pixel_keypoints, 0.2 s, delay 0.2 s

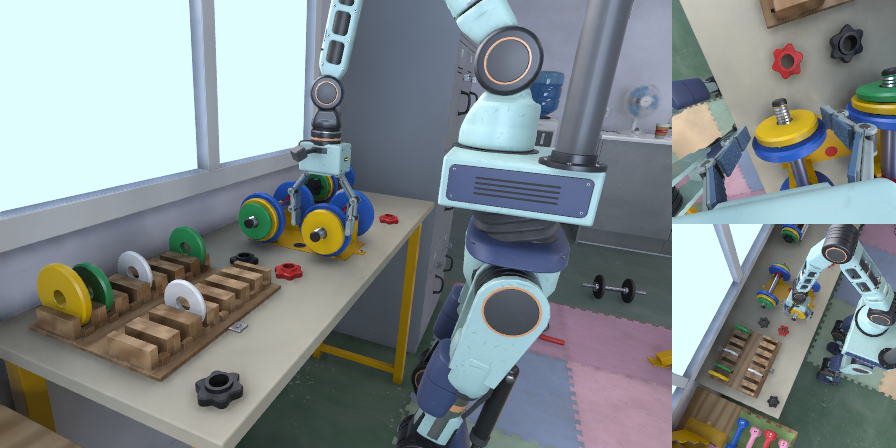R -31 3 928, -5 95 31, -91 -17 37, 118. Base. Camera 377, 5 -95 -31

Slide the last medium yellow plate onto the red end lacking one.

R472385443500480444439462449 B500500500
